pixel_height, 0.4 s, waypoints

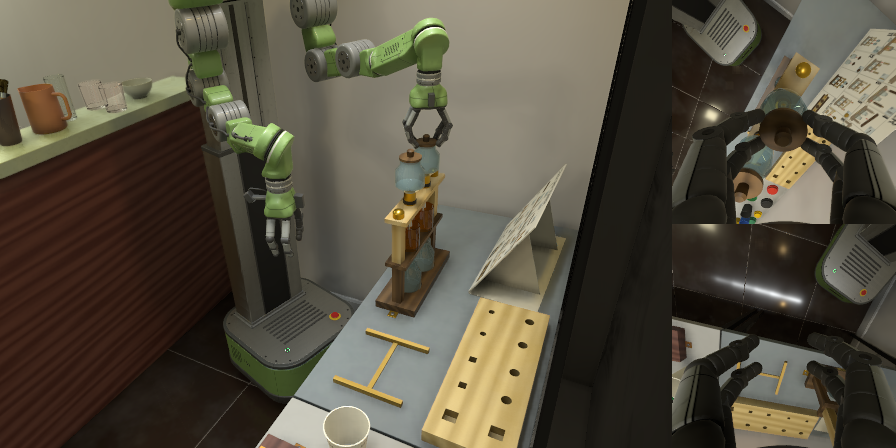R -157 643 1006, 0 100 0, 22 0 98, 53, tips 18 -35 146, 18 35 146, -18 35 146, -18 -35 146. L 208 489 1231, 0 100 0, 100 0 3, 40, tips 19 27 146, 18 -29 147, -18 -30 147, -18 28 146. Base. Camera 878, -3 51 86, 100 6 0

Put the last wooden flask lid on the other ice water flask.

R286242235500500500501t500500500i500500500m500500500r500500500 L425139389500500500507t500505500i500495500m500495500r500505500 B500500500
